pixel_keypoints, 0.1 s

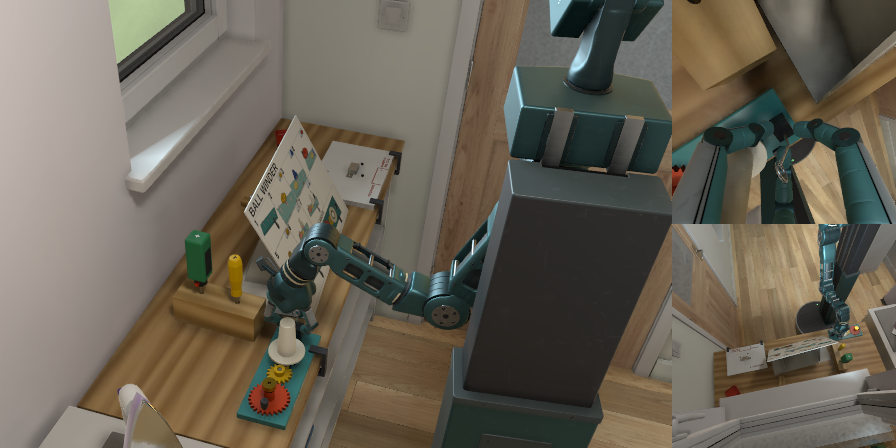R -84 206 1484, 5 66 75, 97 -22 13, 28, tips 0 -23 151, 19 11 151, -20 12 152. Base. Camera 1927, 6 -80 -60

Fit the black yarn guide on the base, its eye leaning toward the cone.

R454576486447632487474622488t500496500i505503501m497502500 B500500500
